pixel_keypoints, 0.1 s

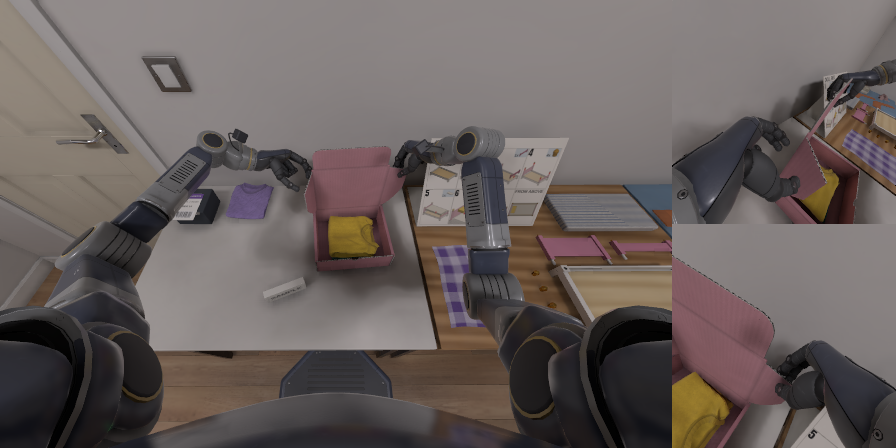R 186 -150 675, -27 50 83, -23 -86 44, 0, tips 14 42 124, 24 54 125, 5 54 123, -10 43 56, -22 42 51. L -98 -125 669, 68 67 30, -50 72 -48, 47, tips 15 -16 124, 24 -78 125, 6 -78 125, -9 -41 66, -22 -39 59. Base. Head 0 56. Camera 1487, 0 -56 -83

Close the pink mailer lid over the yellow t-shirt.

R586373499564426500561418500t497526486i496484493m500492496r500500500l501499501 L439387498462447495477422502t500500500i500500500m500500500l500500500 B500500500
